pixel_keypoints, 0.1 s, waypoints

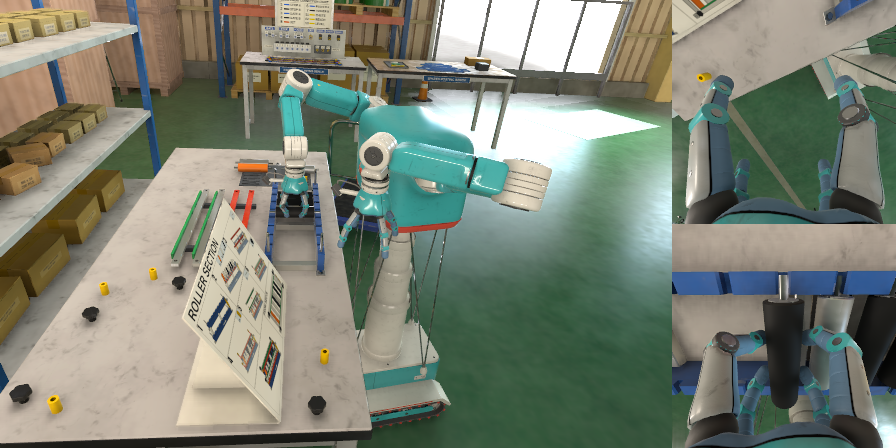R -135 -42 1384, -6 87 49, 65 -33 68, 49, tips 0 -31 123, 31 0 123, 0 32 123, -31 0 123. L 77 32 1005, -6 87 50, -43 -47 77, 126, tips 0 73 123, 73 0 123, 0 -73 123, -73 0 123. Base. Camera 1586, 6 -87 -49

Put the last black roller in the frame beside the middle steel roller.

R458431503452486507463478499t500513495i484500494m500483494r516500494 L537449501517497501548542500 B501500500
